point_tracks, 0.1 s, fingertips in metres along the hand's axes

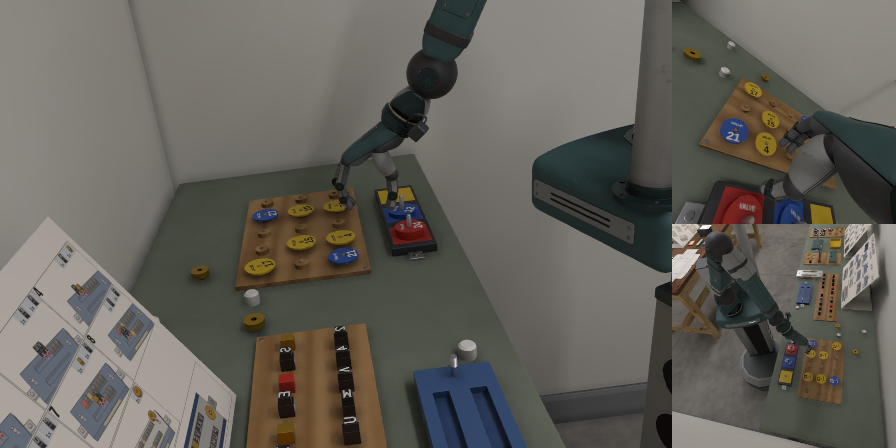R 55 -37 1077, 12 90 43, -95 -3 32, 55, tips 15 12 124, 21 81 125, 4 82 125. Base. Camera 508, -11 -90 -42
0: (361.1, 132.2, 1.026)
1: (390.1, 201.3, 1.065)
2: (346.8, 200.5, 1.089)
3 thumb: (0.015, 0.012, 0.124)
4 index: (0.021, 0.081, 0.125)
5 middle: (0.004, 0.082, 0.125)
base: (0.000, 0.000, 0.000)

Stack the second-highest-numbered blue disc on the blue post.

0: (341.2, 148.5, 0.989)
1: (372.1, 218.7, 1.032)
2: (326.6, 219.5, 1.048)
